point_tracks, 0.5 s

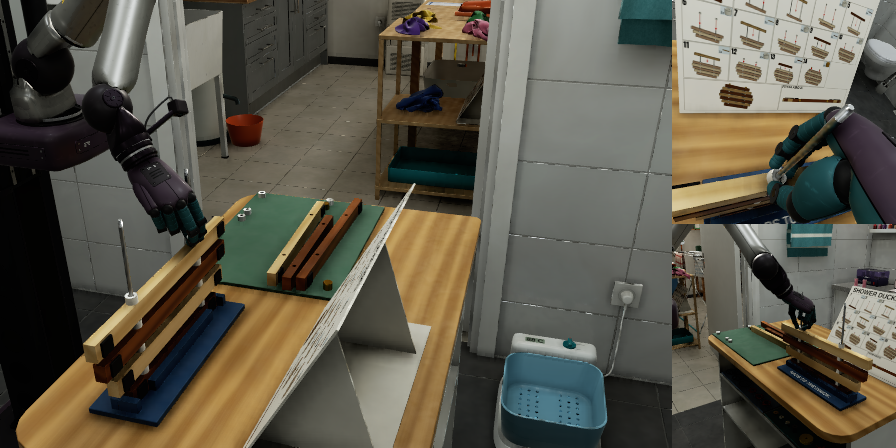R -237 16 1137, 19 81 56, 63 34 -70, 8, tips 15 35 124, 23 59 125, 6 58 125, -10 43 56, -22 42 51. Base. Camera 689, 0 -90 -44
0: (166.1, 170.7, 1.069)
1: (185.7, 230.0, 1.146)
2: (194.2, 236.1, 1.127)
3: (0.015, 0.035, 0.124)
4: (0.023, 0.059, 0.125)
5: (0.006, 0.058, 0.125)
6: (-0.010, 0.043, 0.056)
7: (-0.022, 0.042, 0.051)
base: (0.000, 0.000, 0.000)

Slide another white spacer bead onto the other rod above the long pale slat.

0: (166.2, 171.0, 1.069)
1: (185.1, 229.7, 1.148)
2: (194.9, 236.8, 1.126)
3: (0.015, 0.032, 0.124)
4: (0.023, 0.062, 0.125)
5: (0.006, 0.061, 0.125)
